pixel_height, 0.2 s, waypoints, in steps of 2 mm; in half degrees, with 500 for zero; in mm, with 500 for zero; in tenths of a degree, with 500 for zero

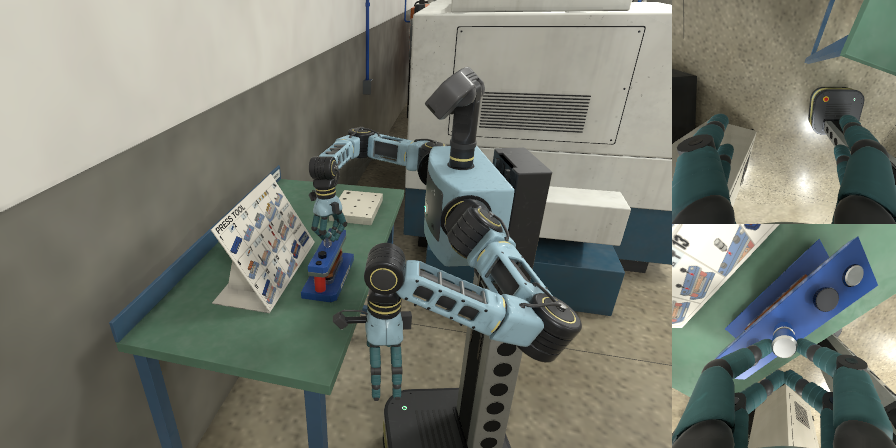R -35 709 1250, 7 100 -6, 81 -2 59, 19, tips 19 -17 130, 19 18 131, -19 6 127, -19 -5 127. L 72 657 656, 0 100 0, -1 0 100, 112, tips 19 66 131, 19 -66 131, -19 -66 131, -19 66 131. Base. Camera 1738, -1 47 88, 100 3 0

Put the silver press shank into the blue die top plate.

R326235515499576501485t500515494i500475488m500489494r500510494 L382364540 B500500500
